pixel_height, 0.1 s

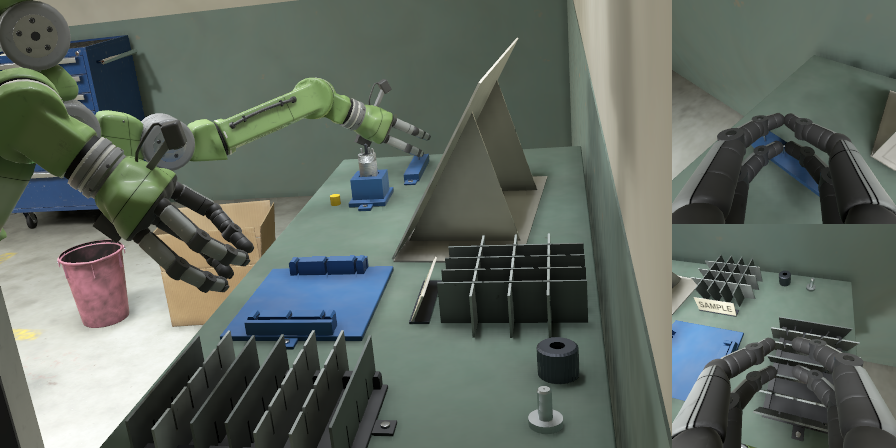R -151 301 808, 71 71 -2, -2 0 -100, 17, tips 18 -16 146, 18 17 146, -18 17 146, -18 -17 146. L 123 417 1693, 80 53 28, 33 0 -94, 0, tips 18 7 146, 18 -7 147, -18 -8 147, -18 9 147. Base. Camera 469, -4 32 95, 99 12 0

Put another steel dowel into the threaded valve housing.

R228261167500500500501t500500500i500500500m500500500r500500500 L417134070500499500500t500498499i500504498m500504498r500496498 B500500500
